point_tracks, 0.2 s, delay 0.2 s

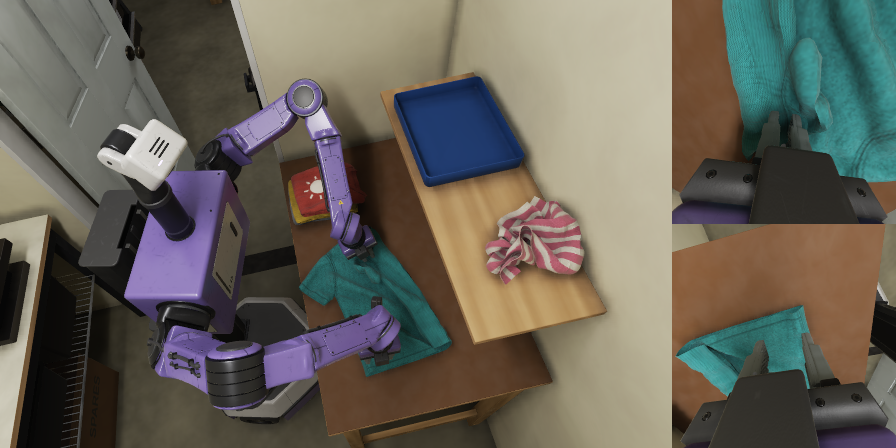R 105 326 1119, 8 52 85, -98 19 -2, 45. L 92 91 1337, 33 41 85, -87 48 11, 15. Base. Camera 1223, -8 -52 -85
0: (377.2, 339.5, 1.017)
1: (390.1, 351.6, 1.119)
2: (364.4, 356.7, 1.118)
10: (354.0, 238.2, 1.235)
11: (360.9, 256.4, 1.339)
12: (371.2, 250.9, 1.335)
base: (0.000, 0.000, 0.000)

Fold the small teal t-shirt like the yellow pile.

0: (371.5, 338.9, 1.023)
1: (384.8, 350.6, 1.126)
2: (359.5, 356.6, 1.123)
10: (345.8, 233.7, 1.203)
11: (343.8, 256.2, 1.305)
12: (361.5, 249.6, 1.305)
base: (0.000, 0.000, -0.001)
